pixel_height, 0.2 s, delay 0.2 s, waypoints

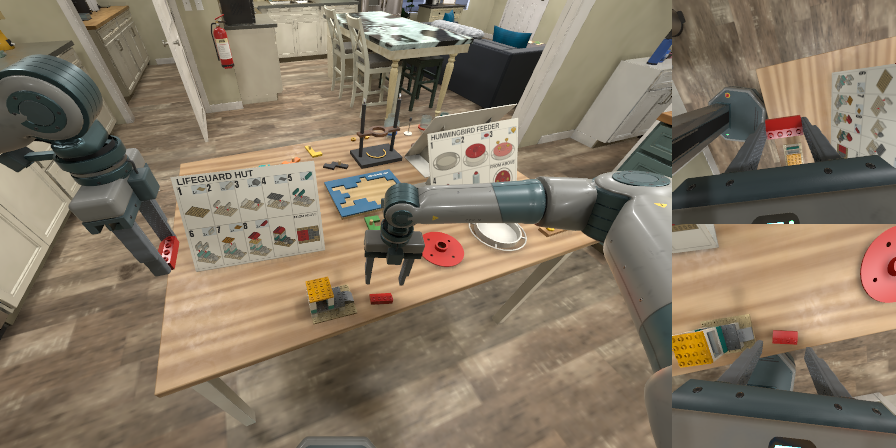R 130 603 396, 0 100 0, 100 0 -4, 78. L -302 364 295, 0 100 0, -27 0 96, 63. Base. Head 0 45. Camera 712, 0 71 71, 100 0 0

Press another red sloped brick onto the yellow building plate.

R383287063500488500500 L163251348500500500490 B500500500
